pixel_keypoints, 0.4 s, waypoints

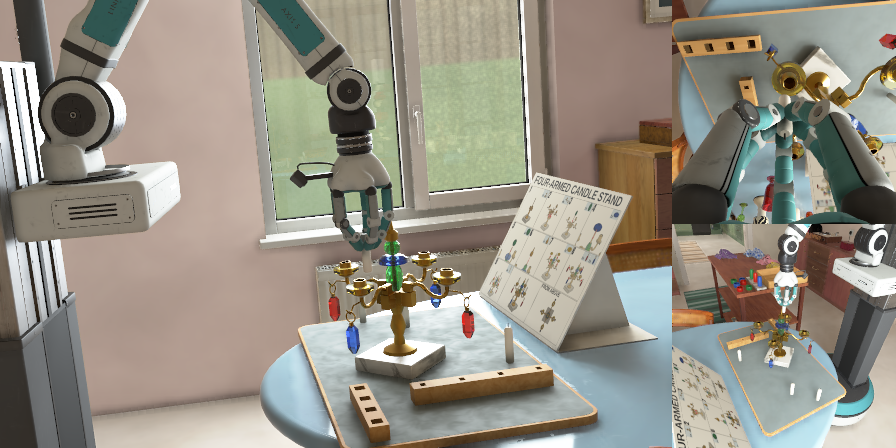R 48 28 1410, 11 98 19, 75 -21 63, 10, tips 0 -12 147, 12 -4 147, 8 11 147, -8 10 147, -12 -4 146. Base. Camera 543, -9 -98 -17

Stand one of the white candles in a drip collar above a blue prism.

R511427505515533507524529503t500511494i487504492m491488492r509487491l510503494 B500500500
